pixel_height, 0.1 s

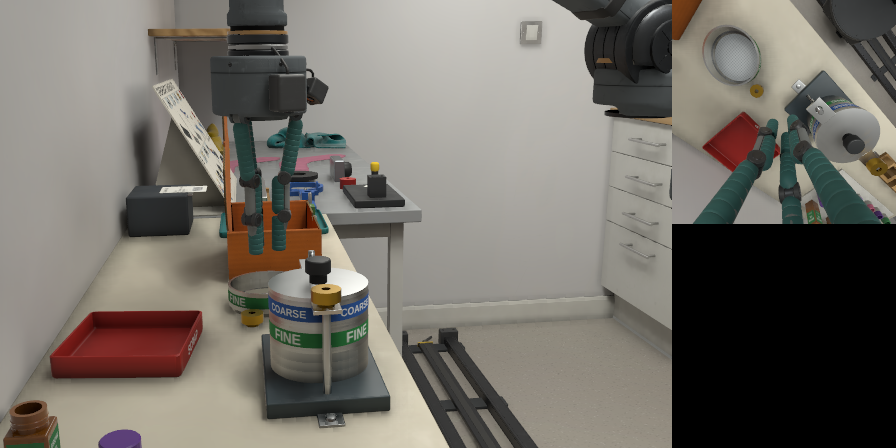R -82 201 773, 0 100 -1, 100 0 6, 17. Camera 325, 0 23 97, 100 1 0

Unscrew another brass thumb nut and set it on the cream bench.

R265223144500540500529
